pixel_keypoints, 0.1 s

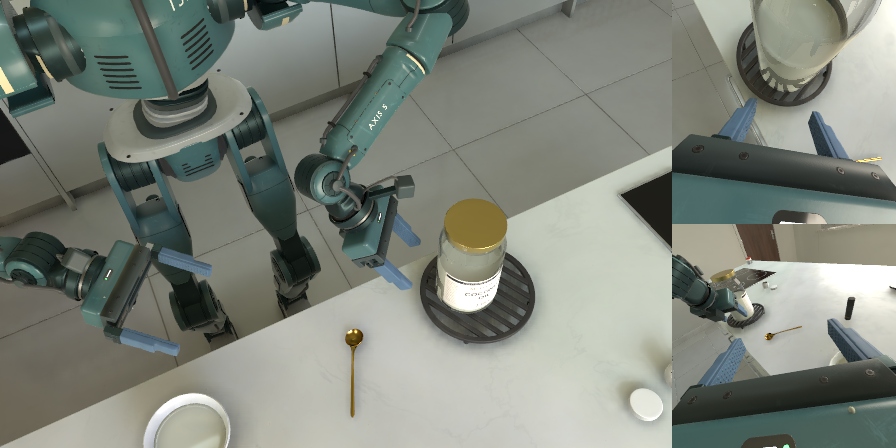R -199 111 853, 95 30 1, -24 80 -55, 110. L 110 57 984, 62 57 55, -23 79 -56, 70. Camera 920, -8 -58 -81

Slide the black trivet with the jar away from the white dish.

R266581500368560500333686500 L523505510566603513571530513
